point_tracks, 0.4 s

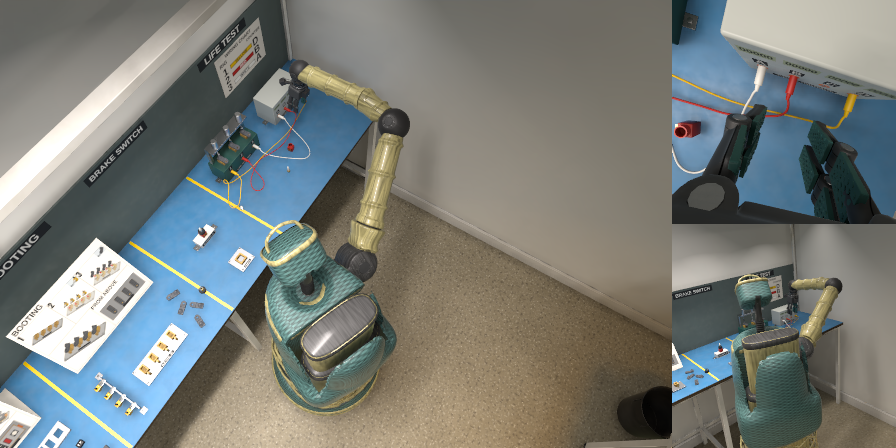R -174 -541 2163, -13 33 93, 54 -77 35, 49. Base. Camera 1847, -1 -43 -90
0: (297.5, 86.3, 2.051)
1: (291.7, 107.6, 2.151)
2: (300.5, 97.1, 2.175)
base: (0.000, 0.000, 0.000)

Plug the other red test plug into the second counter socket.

0: (319.5, 90.3, 1.983)
1: (304.8, 109.3, 2.078)
2: (316.4, 95.3, 2.110)
base: (0.000, 0.000, 0.001)
